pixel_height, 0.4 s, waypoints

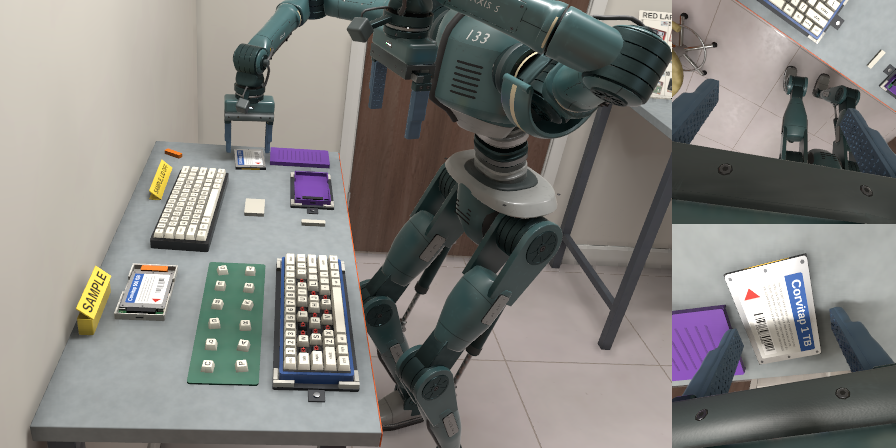R -148 632 1407, 0 100 1, -99 0 -17, 79. L 119 340 919, 0 100 0, -39 0 92, 110. Base. Camera 667, 5 50 86, 100 -9 0

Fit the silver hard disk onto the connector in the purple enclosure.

R247153015500500500500 L392114326
